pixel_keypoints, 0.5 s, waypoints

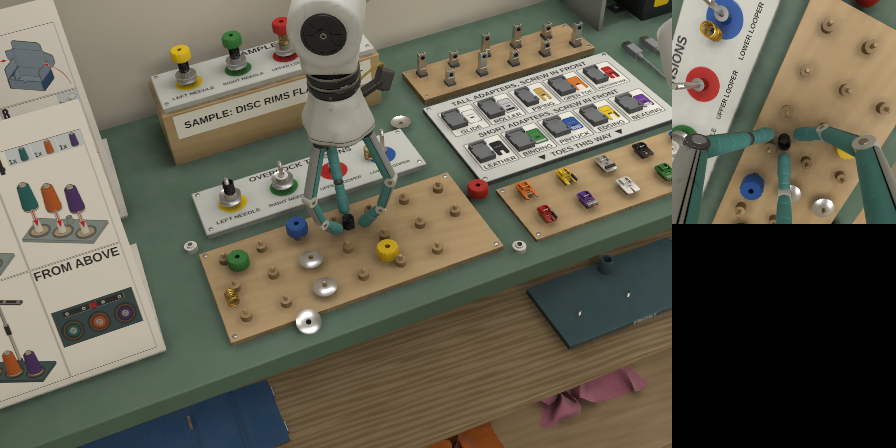R 16 -9 1027, 9 71 70, 27 66 -70, 26, tips 0 -20 200, 16 10 200, -17 10 200. Base. Camera 732, -9 -71 -70

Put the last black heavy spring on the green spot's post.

R504383502506475500515506504t500504500i496498500m504497500 B500500500
